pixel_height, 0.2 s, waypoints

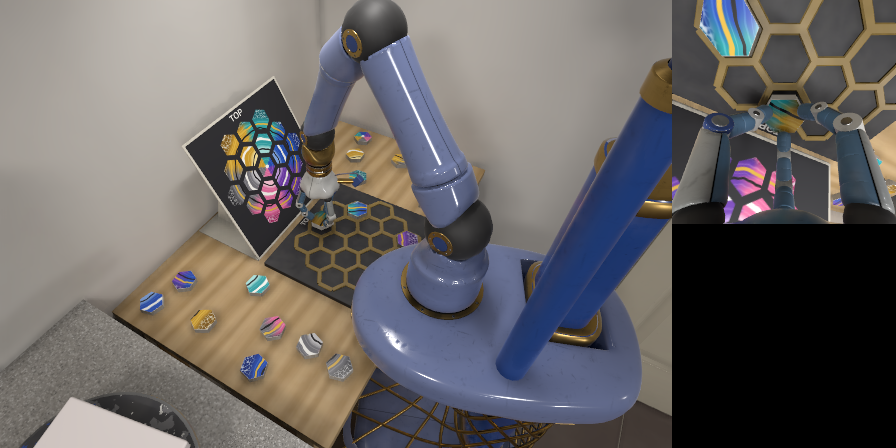R -46 833 793, 0 100 -1, -51 -1 -86, 34, tips 0 -24 146, 23 13 147, -22 12 147. Base. Camera 892, -1 74 67, 100 1 0

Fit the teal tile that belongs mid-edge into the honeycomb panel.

R320217049500500500486t500511496i486492493m515492493 B500500500
